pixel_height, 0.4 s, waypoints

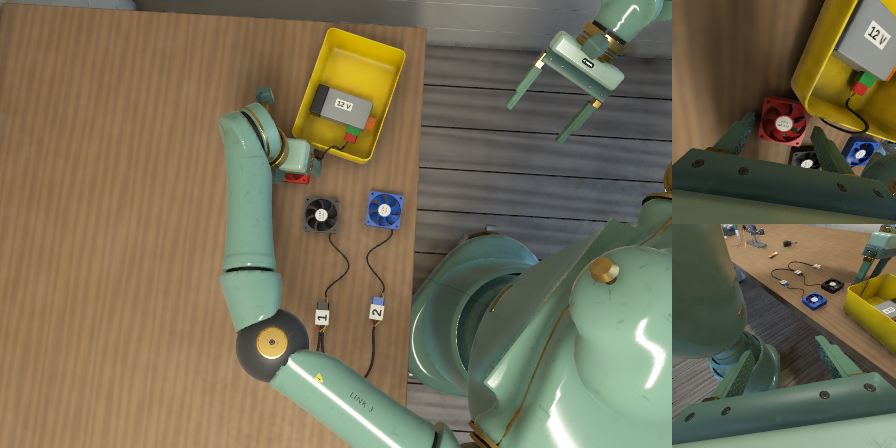R 309 911 240, -51 53 -68, -83 -8 56, 85. L -84 1013 181, 21 98 -4, 97 -21 -15, 78. Camera 1041, -1 100 8, 100 1 0

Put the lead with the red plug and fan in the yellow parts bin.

R537117130 L291166022501500500500
